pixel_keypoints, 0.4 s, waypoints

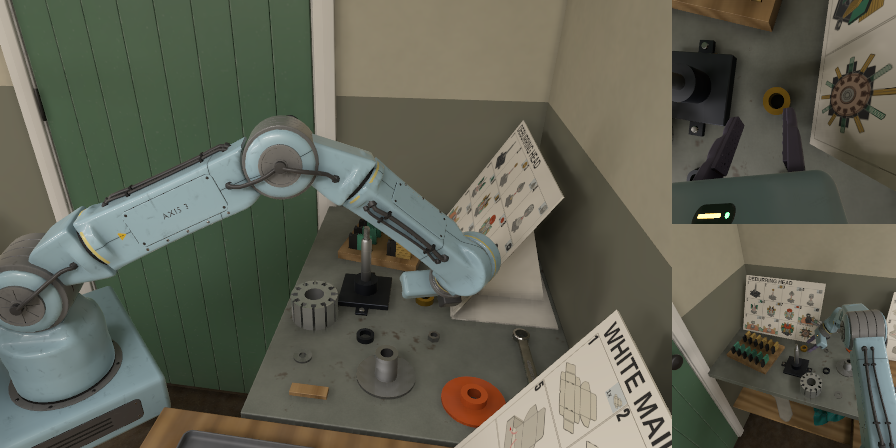R 189 126 948, -7 34 94, 99 -7 10, 48. Camera 606, -1 -88 -47

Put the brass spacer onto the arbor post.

R608571517582594521618595509
